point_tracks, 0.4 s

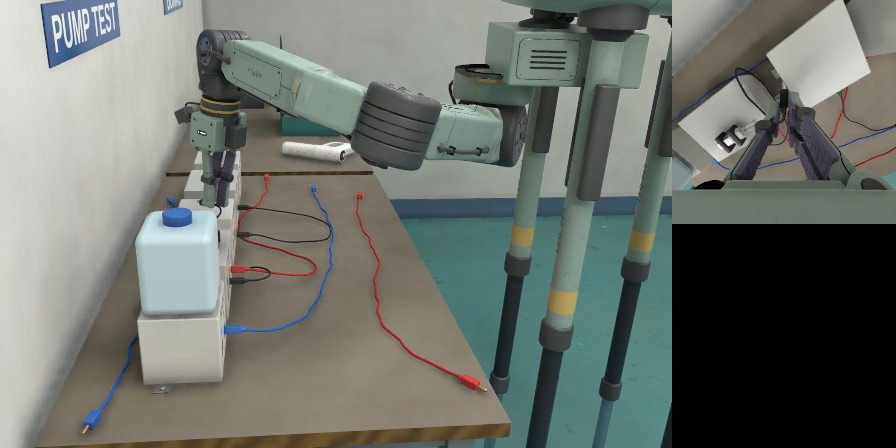R -213 -48 1112, -15 91 39, 47 -28 84, 9. Base. Camera 512, 2 -93 -36
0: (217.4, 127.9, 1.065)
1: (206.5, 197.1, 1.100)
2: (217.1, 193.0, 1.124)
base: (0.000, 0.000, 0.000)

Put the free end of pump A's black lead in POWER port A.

0: (259.9, 140.1, 1.086)
1: (251.3, 207.9, 1.122)
2: (254.7, 204.2, 1.141)
